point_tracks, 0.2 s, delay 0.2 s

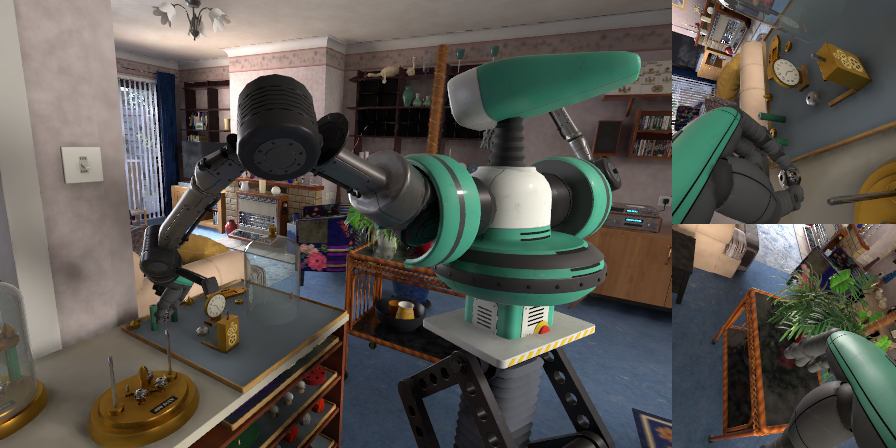R 534 -256 1213, -3 97 23, -47 -21 85, 96, tips 15 -12 123, 21 106 124, 4 106 125, -13 107 122, -28 104 102. L -357 189 773, -46 84 27, -16 22 -96, 8, tips 15 -31 124, 15 -62 125, 7 -45 63, -10 -42 56, -22 -42 51. Base. Camera 1332, 4 -97 -22
0: (502.5, 106.8, 1.186)
1: (513.3, 145.6, 1.164)
2: (483.3, 144.4, 1.263)
3: (0.015, -0.012, 0.123)
4: (0.021, 0.106, 0.124)
5: (0.004, 0.106, 0.125)
6: (-0.013, 0.107, 0.122)
7: (-0.028, 0.104, 0.102)
10: (184.3, 266.9, 0.741)
11: (160.1, 316.6, 0.760)
12: (168.1, 310.5, 0.787)
13: (0.015, -0.031, 0.124)
14: (0.015, -0.062, 0.125)
15: (0.007, -0.045, 0.063)
16: (-0.010, -0.042, 0.056)
17: (-0.022, -0.042, 0.051)
base: (0.000, 0.000, 0.000)

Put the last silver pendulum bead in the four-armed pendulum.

10: (159.0, 285.5, 0.685)
11: (131.5, 341.2, 0.695)
12: (135.8, 335.6, 0.714)
13: (0.016, -0.041, 0.121)
14: (0.017, -0.052, 0.122)
17: (-0.022, -0.041, 0.051)
